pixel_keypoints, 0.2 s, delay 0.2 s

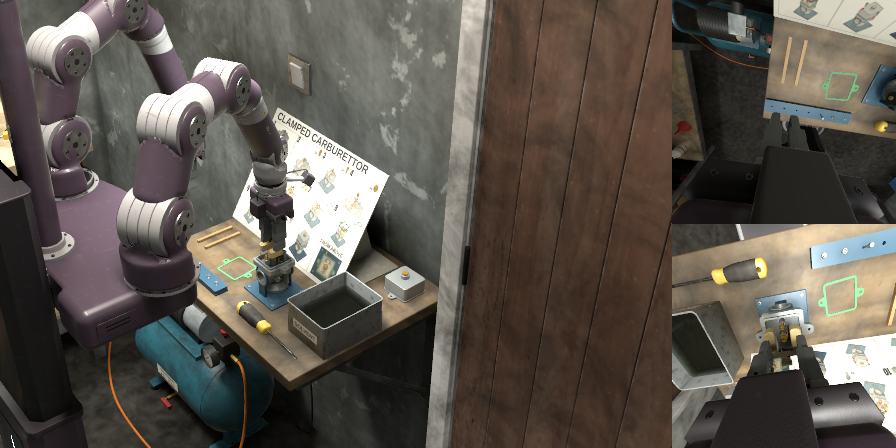R -137 35 1968, 0 83 55, -63 -43 64, 33. L -341 -98 2095, 0 83 56, 63 43 -65, 12. Base. Camera 1255, 0 -83 -55

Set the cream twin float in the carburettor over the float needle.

R435458503443535504431521502 L348368500 B500500500
